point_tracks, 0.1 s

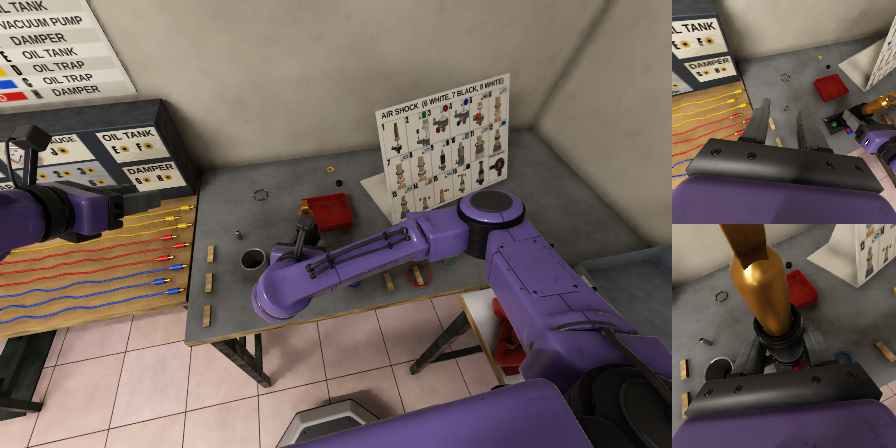R -59 40 637, 10 -29 95, 99 9 -8, 51. L -325 -46 488, 23 -23 94, 96 24 -18, 39. Base. Camera 651, 0 -60 -80
0: (295.1, 265.4, 0.523)
1: (291.8, 239.9, 0.639)
2: (324.2, 243.2, 0.634)
10: (58.0, 208.8, 0.375)
11: (154.1, 199.1, 0.483)
12: (124.5, 191.3, 0.493)
base: (0.000, 0.000, 0.000)

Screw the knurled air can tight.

0: (294.7, 264.0, 0.523)
1: (294.3, 238.7, 0.640)
2: (322.3, 242.2, 0.635)
10: (58.9, 208.4, 0.375)
11: (154.8, 198.8, 0.483)
12: (125.2, 191.0, 0.493)
base: (0.000, 0.000, 0.001)
